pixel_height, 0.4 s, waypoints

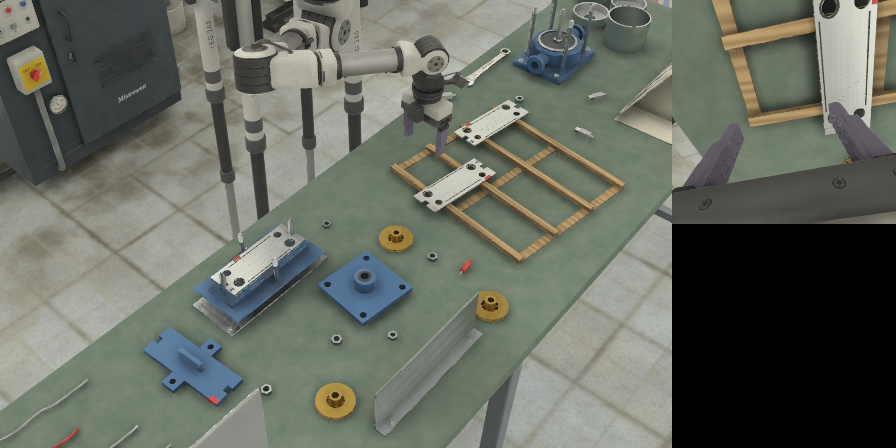R 174 1172 1437, 0 100 -2, 67 -1 -74, 86. Base. Camera 1280, -2 71 71, 100 2 0

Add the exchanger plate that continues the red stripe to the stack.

R467116091500502499500
